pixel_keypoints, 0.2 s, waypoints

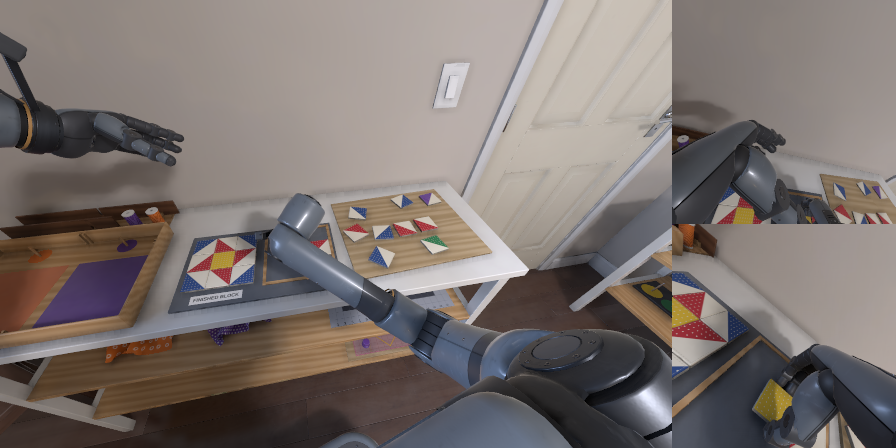R -108 59 678, -1 74 68, -23 -66 71, 46, tips 17 8 124, 26 71 124, 6 70 125, -13 42 58. L -290 -130 424, 77 26 58, 42 48 -77, 96, tips 17 13 122, 29 -106 124, 6 -107 125, -18 -107 121. Camera 531, 0 -73 -68

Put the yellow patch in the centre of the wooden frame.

R457483504463541512460522496t500507500i500497499m500497499r500500500 L240335499
